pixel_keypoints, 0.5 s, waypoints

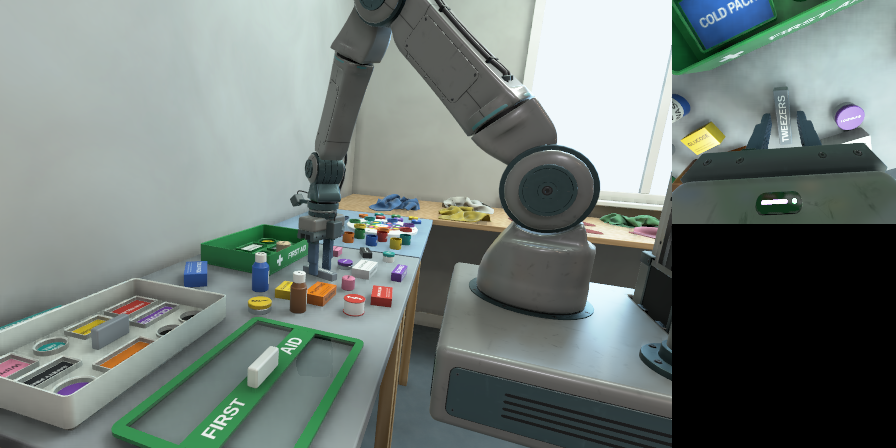R -36 99 868, -6 98 20, 61 -13 78, 36. Base. Camera 1097, 6 -98 -20

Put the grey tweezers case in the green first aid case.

R486486499478565509488560491 B500500500
